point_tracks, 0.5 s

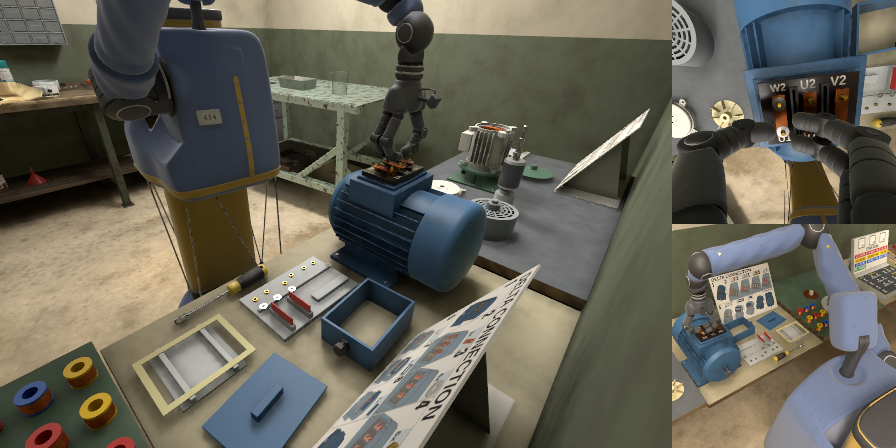R 155 -165 815, -2 86 51, -80 29 -53, 17, tips 0 -21 159, 15 19 160, -15 19 161. Camera 534, 2 -86 -51
0: (404.3, 104.9, 0.754)
1: (403.2, 154.4, 0.825)
2: (392.6, 157.2, 0.805)
3: (0.000, -0.021, 0.159)
4: (0.015, 0.019, 0.160)
5: (-0.015, 0.019, 0.161)

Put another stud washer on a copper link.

0: (391.3, 90.9, 0.710)
1: (391.5, 145.0, 0.777)
2: (379.0, 146.6, 0.764)
3: (0.000, -0.020, 0.158)
4: (0.015, 0.017, 0.160)
5: (-0.015, 0.017, 0.160)
